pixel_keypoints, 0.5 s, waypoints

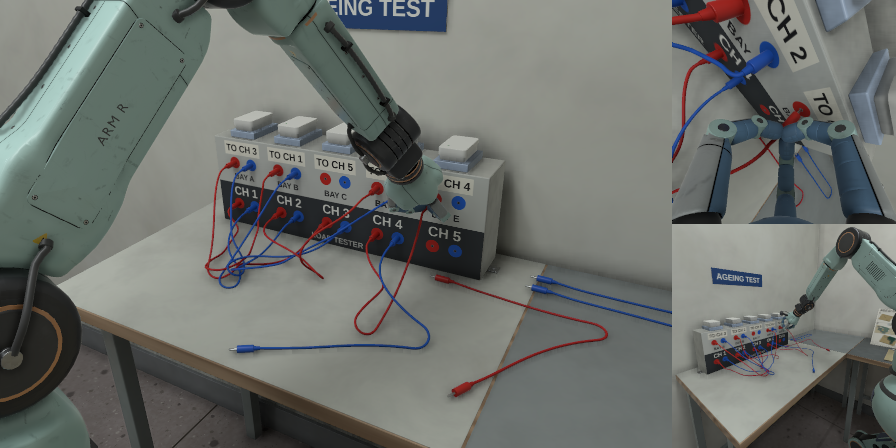R 162 -31 980, 38 36 85, 92 -27 -29, 1, tips 0 -9 133, 5 3 130, -7 8 132. Base. Camera 546, -3 -90 -43

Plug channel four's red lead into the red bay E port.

R573426502587472501595469503t500513491i488493490m514488487 B500500500
